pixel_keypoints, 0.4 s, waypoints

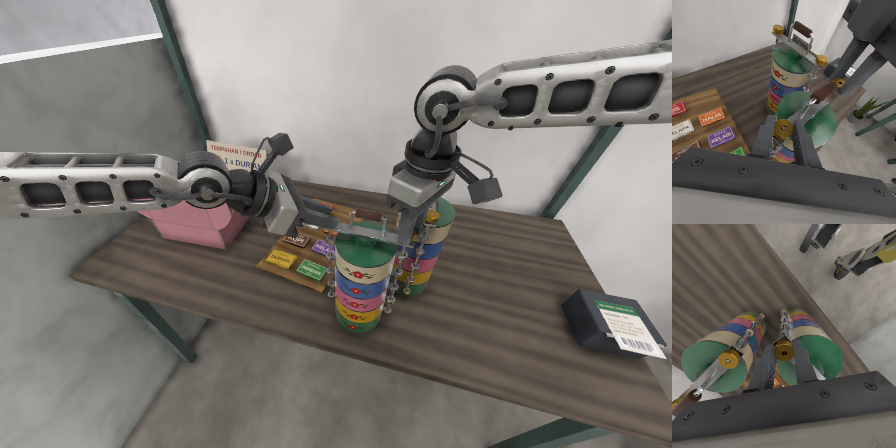R 125 13 431, 0 74 67, -71 47 -53, 23. L -15 -14 464, 76 21 62, 39 62 -68, 24. Base. Head 0 42. Camera 604, 0 -74 -67

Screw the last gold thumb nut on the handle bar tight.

R594417496581504492570518502 L435459502498497504491478496 B500500511 E499500
